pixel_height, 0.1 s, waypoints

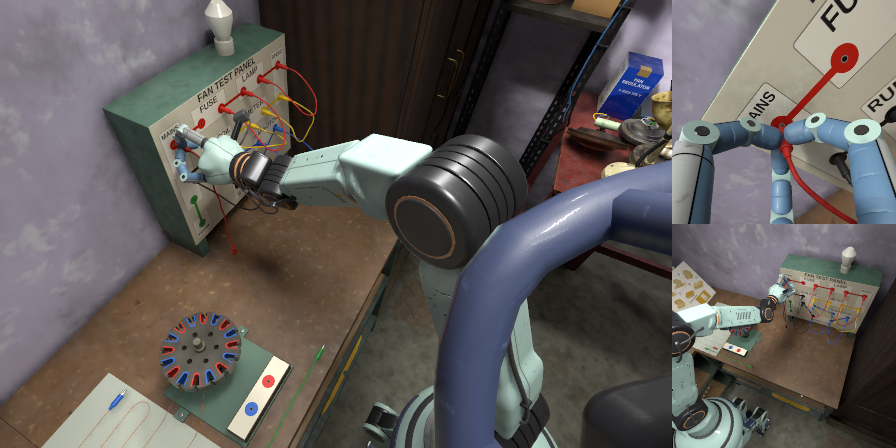R -281 487 583, -87 13 48, 19 98 8, 6, tips 0 -10 129, 10 3 132, -11 3 132. Base. Camera 852, 4 77 63, 100 -5 0

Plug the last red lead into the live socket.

R180146365500500500494t500504498i486495490m514495490 B500500500
